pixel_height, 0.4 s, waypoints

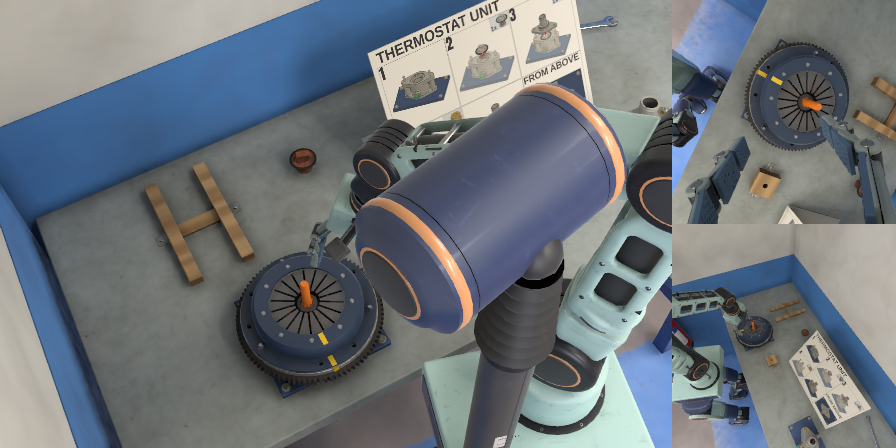R -43 1031 638, -21 98 7, -92 -22 31, 88. Base. Camera 1254, -5 82 57, 100 6 0

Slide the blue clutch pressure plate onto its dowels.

R349255253500500499512
